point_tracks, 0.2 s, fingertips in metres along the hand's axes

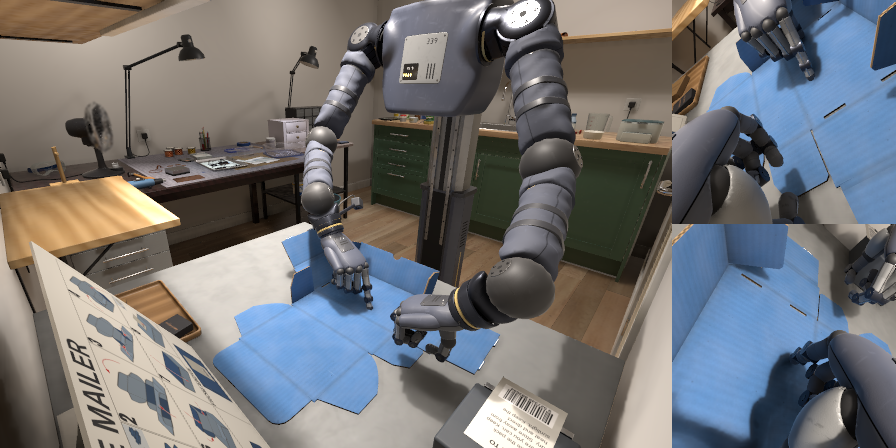R 34 152 745, -1 92 38, 61 31 -73, 74, tips 15 -14 122, 15 107 123, 6 43 75, -10 40 66, -22 39 60. L 136 208 561, -8 89 46, 76 35 -54, 14, tips 17 -27 106, 17 -67 108, 6 -43 74, -10 -40 66, -22 -39 59. Base. Camera 440, 0 -92 -39
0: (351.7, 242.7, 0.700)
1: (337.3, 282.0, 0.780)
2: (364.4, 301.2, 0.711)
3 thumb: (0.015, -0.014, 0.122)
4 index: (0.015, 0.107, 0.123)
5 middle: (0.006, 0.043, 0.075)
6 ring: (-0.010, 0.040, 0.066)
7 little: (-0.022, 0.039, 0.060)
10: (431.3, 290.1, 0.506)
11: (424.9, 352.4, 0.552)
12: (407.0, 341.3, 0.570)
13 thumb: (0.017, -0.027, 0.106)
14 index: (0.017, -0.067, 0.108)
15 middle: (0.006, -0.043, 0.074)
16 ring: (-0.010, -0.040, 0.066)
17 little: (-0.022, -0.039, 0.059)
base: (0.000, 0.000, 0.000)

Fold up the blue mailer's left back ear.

0: (350.5, 250.8, 0.710)
1: (338.6, 290.0, 0.785)
2: (361.0, 306.4, 0.728)
3 thumb: (0.015, 0.014, 0.127)
4 index: (0.015, 0.097, 0.126)
5 middle: (0.006, 0.044, 0.074)
6 ring: (-0.010, 0.041, 0.066)
7 little: (-0.021, 0.039, 0.060)
10: (424.3, 307.5, 0.520)
11: (419.1, 367.1, 0.565)
12: (401.8, 355.9, 0.584)
15 middle: (0.006, -0.044, 0.074)
17 little: (-0.021, -0.039, 0.058)
